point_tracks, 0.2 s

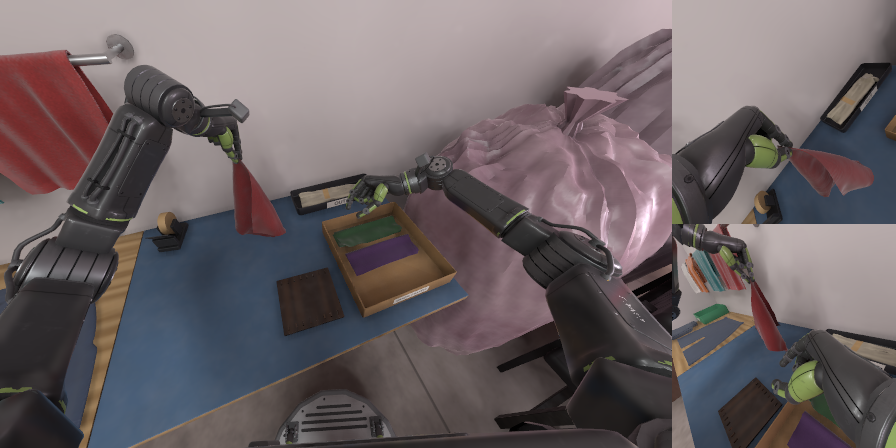R 50 -39 597, -63 77 9, -68 -60 42, 12, tips 15 27 124, 15 66 126, 6 44 74, -10 40 66, -21 39 59. L -246 -165 552, -3 55 83, -3 83 -55, 0, tips 13 -42 125, 19 -52 126, 6 -45 63, -10 -43 56, -22 -41 51. Base. Head -3 46. Camera 1425, 0 -69 -72
0: (383.0, 172.6, 0.586)
1: (358.3, 211.8, 0.591)
2: (349.6, 204.9, 0.604)
3: (0.015, 0.027, 0.124)
4: (0.015, 0.066, 0.126)
5: (0.006, 0.044, 0.074)
6: (-0.010, 0.040, 0.066)
7: (-0.021, 0.039, 0.059)
10: (215.2, 108.3, 0.452)
11: (234.3, 158.6, 0.547)
12: (236.5, 153.2, 0.558)
13: (0.013, -0.042, 0.125)
14: (0.019, -0.052, 0.126)
15: (0.006, -0.045, 0.063)
16: (-0.010, -0.043, 0.056)
17: (-0.022, -0.041, 0.051)
base: (0.000, 0.000, 0.000)
head: (-0.050, 0.804)

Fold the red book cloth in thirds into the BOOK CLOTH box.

0: (380.9, 176.3, 0.593)
1: (355.3, 214.1, 0.590)
2: (346.9, 207.1, 0.605)
3: (0.016, 0.027, 0.125)
4: (0.015, 0.065, 0.126)
5: (0.006, 0.043, 0.074)
7: (-0.021, 0.040, 0.059)
10: (212.5, 103.0, 0.436)
11: (231.9, 156.6, 0.528)
12: (235.3, 151.3, 0.540)
13: (0.017, -0.061, 0.117)
14: (0.020, -0.033, 0.118)
16: (-0.010, -0.043, 0.055)
17: (-0.021, -0.041, 0.051)
head: (-0.052, 0.804)
